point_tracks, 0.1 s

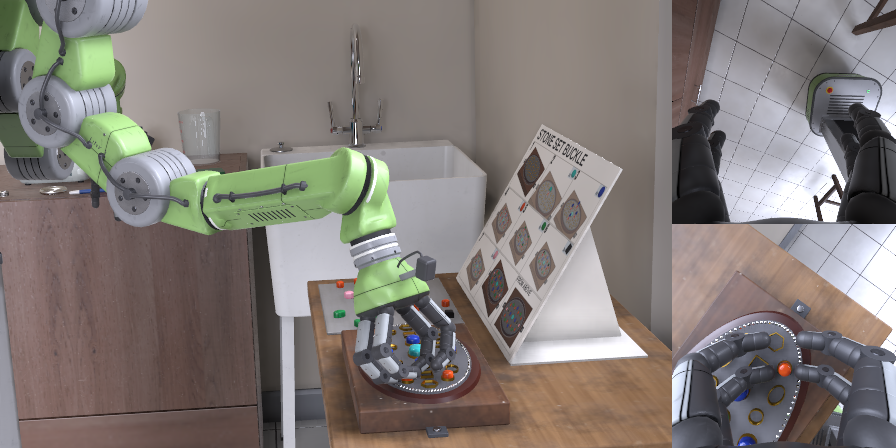R 100 188 1343, 31 94 -11, -75 18 -64, 22, tips 18 -19 131, 18 19 130, -18 18 130, -18 -17 129. L -440 -34 2213, 4 97 23, 48 18 -86, 126, tips 18 74 147, 18 -74 147, -18 -74 147, -18 74 147. Base. Camera 541, -4 -97 -23
0: (385.8, 284.5, 1.356)
1: (429.5, 374.0, 1.356)
2: (405.1, 383.3, 1.330)
3: (0.018, -0.019, 0.131)
4: (0.018, 0.019, 0.130)
5: (-0.018, 0.018, 0.130)
6: (-0.018, -0.017, 0.129)
10: (109.4, 146.4, 2.186)
11: (126.2, 212.2, 2.150)
12: (103.3, 199.8, 2.276)
13: (0.018, 0.074, 0.147)
14: (0.018, -0.074, 0.147)
15: (-0.018, -0.074, 0.147)
16: (-0.018, 0.074, 0.147)
base: (0.000, 0.000, 0.000)

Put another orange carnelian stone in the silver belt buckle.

0: (385.7, 282.7, 1.355)
1: (429.4, 372.3, 1.355)
2: (405.1, 381.5, 1.329)
5: (-0.018, 0.019, 0.130)
6: (-0.018, -0.019, 0.131)
10: (109.5, 146.4, 2.186)
11: (126.3, 212.2, 2.150)
12: (103.4, 199.8, 2.276)
